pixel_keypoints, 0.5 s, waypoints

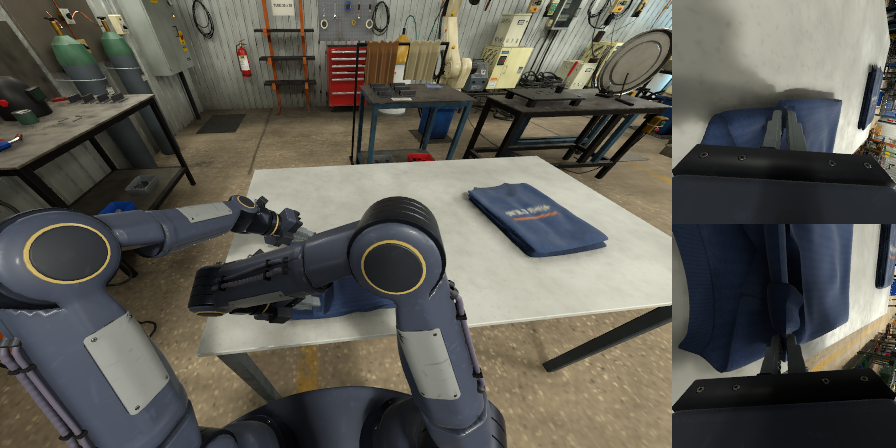R -55 187 527, 67 33 67, 70 -58 -41, 7. L -86 36 686, 64 27 72, 70 -59 -41, 6. Base. Camera 1338, 0 -73 -68

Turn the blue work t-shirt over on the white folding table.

R432610505473620500479615505 L439503504473514505469520499 B500500500
